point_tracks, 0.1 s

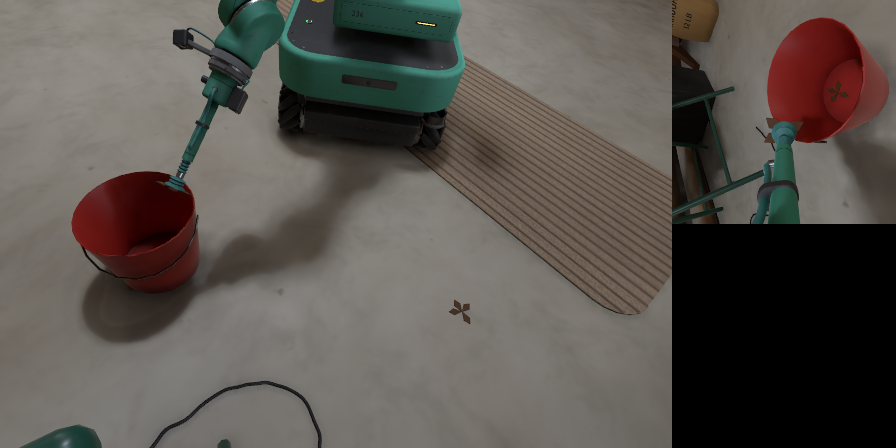R -273 -58 595, -45 89 7, -12 -14 98, 0. Camera 685, 10 -62 -78
0: (202.7, 123.3, 0.586)
1: (170.6, 188.7, 0.585)
2: (174.6, 188.2, 0.604)

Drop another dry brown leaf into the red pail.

0: (178.3, 132.7, 0.598)
1: (143.3, 195.0, 0.596)
2: (148.5, 194.5, 0.616)
